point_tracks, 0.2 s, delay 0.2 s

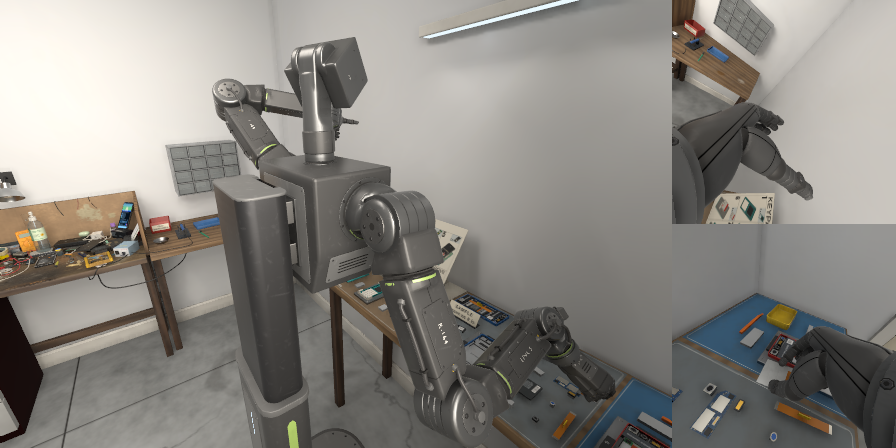R 557 360 679, 39 74 55, 56 28 -78, 13, tips 13 22 104, 13 57 106, 5 38 53, -8 36 48, -18 35 43. L 39 -364 1165, 73 -5 69, 68 -8 -73, 81, tips 13 10 103, 18 -89 104, 3 -90 105, -11 -90 102, -24 -88 86. Base. Camera 1439, -3 -94 -35
0: (594.3, 360.8, 0.613)
1: (581.8, 383.0, 0.692)
2: (600.1, 393.5, 0.666)
3: (0.013, 0.022, 0.104)
4: (0.013, 0.057, 0.106)
5: (0.005, 0.038, 0.053)
6: (-0.008, 0.036, 0.048)
7: (-0.018, 0.035, 0.043)
10: (321.0, 120.1, 1.083)
11: (355.1, 121.5, 1.129)
12: (336.1, 129.8, 1.202)
13: (0.013, 0.010, 0.103)
14: (0.018, -0.089, 0.104)
15: (0.003, -0.090, 0.105)
16: (-0.011, -0.090, 0.102)
17: (-0.024, -0.088, 0.086)
base: (0.000, 0.000, 0.000)

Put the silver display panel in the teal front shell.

0: (592.0, 361.6, 0.611)
1: (583.3, 385.9, 0.684)
2: (594.3, 392.3, 0.669)
3: (0.014, 0.027, 0.103)
4: (0.014, 0.053, 0.105)
6: (-0.008, 0.036, 0.047)
7: (-0.018, 0.035, 0.044)
10: (321.1, 120.1, 1.083)
11: (355.2, 121.5, 1.129)
12: (336.2, 129.9, 1.202)
